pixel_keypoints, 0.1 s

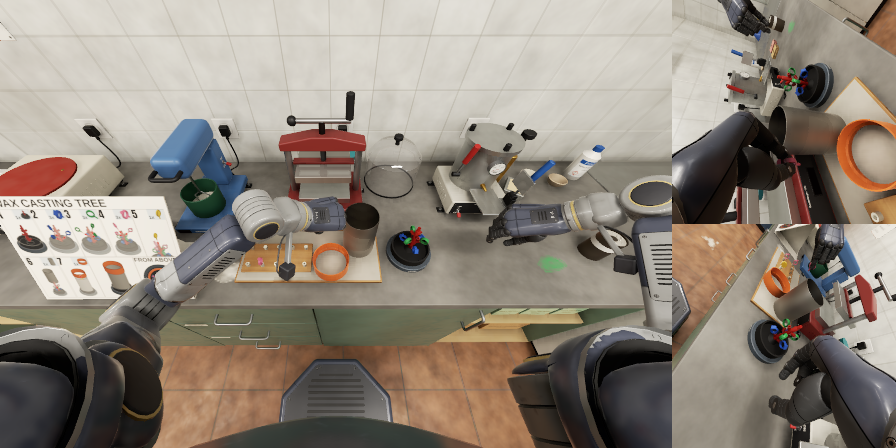R 407 42 557, 4 40 91, -98 -16 12, 13, tips 15 27 125, 15 67 125, 6 43 74, -10 40 66, -22 39 59. L -16 3 581, -1 8 100, -99 13 -2, 0, tips 15 -40 125, 17 -52 126, 6 -44 67, -10 -41 60, -22 -40 54. Base. Head 0 53. Camera 641, 0 -61 -80

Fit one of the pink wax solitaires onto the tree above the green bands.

R699494500671525500653522501t500499500i500500500m500500500r500500500l500500500 L517501451509499462517498461t501493498i501507497m500500500r500501501l500500500 E500500
